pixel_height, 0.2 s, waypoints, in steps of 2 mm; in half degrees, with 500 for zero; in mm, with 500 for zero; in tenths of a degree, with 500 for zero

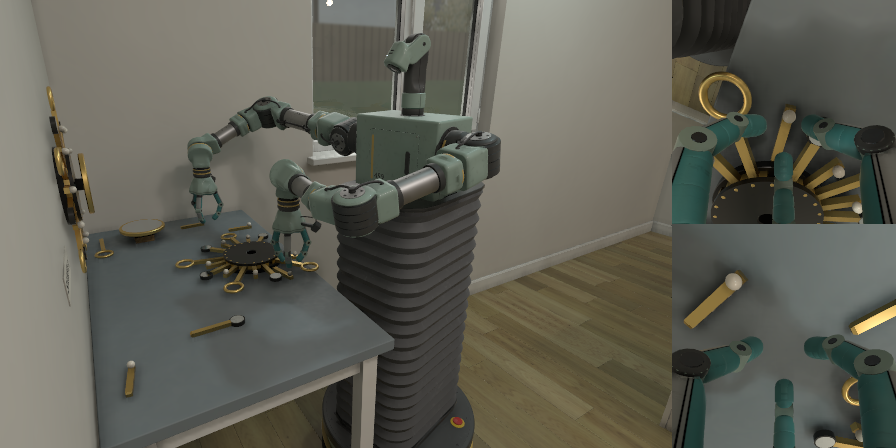R -463 507 1422, -1 100 -1, 82 0 -57, 42, tips 0 -29 147, 25 14 146, -25 15 146. L -125 505 1072, 0 100 0, -2 0 -100, 36, tips 0 26 146, 22 -13 146, -22 -13 147. Base. Camera 1404, 0 35 94, 100 -1 0

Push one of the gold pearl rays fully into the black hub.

R200212447501501499499t500500500i500499500m500499500 L289259448500451500501t500501500i500500500m500500500 B500500500
